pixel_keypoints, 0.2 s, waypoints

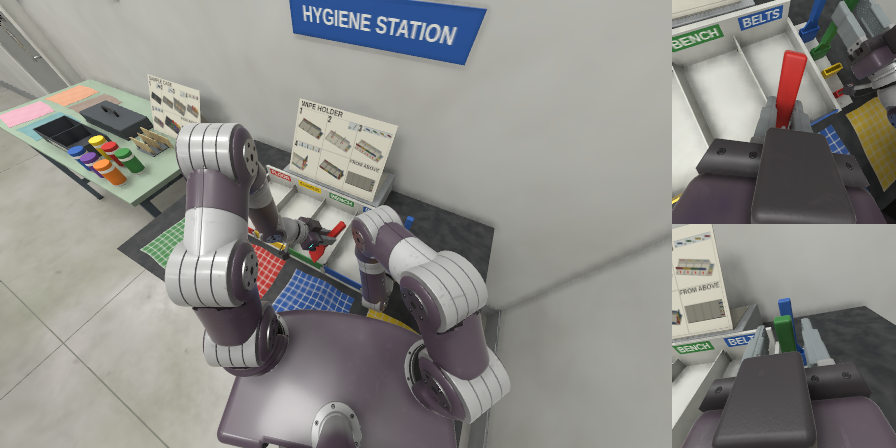R 217 53 755, 47 -72 51, 88 39 -28, 48. L -22 44 743, 65 15 75, 43 73 -53, 23. Base. Camera 807, 0 -58 -82

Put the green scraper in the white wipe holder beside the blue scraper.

R550565474553514476574527476 L465512499494524503491513496 B500500500
